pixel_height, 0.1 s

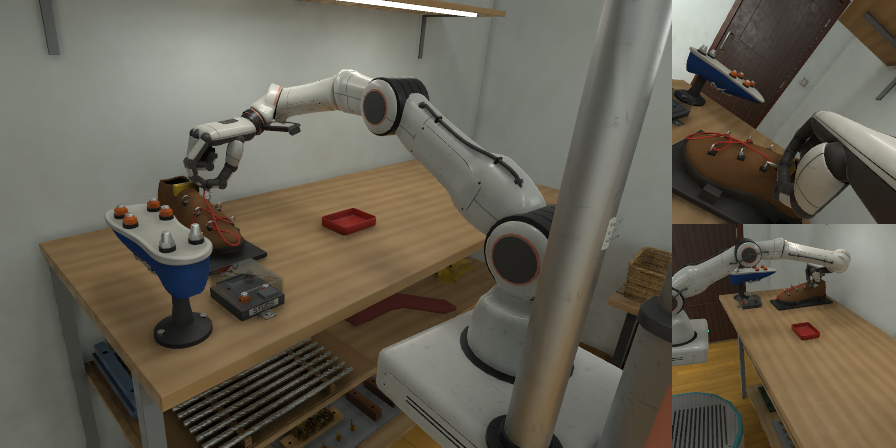R -293 330 1004, -32 90 -30, -66 -44 -61, 0, tips 24 56 154, 27 75 157, 9 63 91, -14 59 82, -31 59 74. Base. Camera 445, 2 37 93, 100 -4 0

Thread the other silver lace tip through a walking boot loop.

R207190106495503506500t500504498i501496498m500500501r500500500l501499500 B500500500
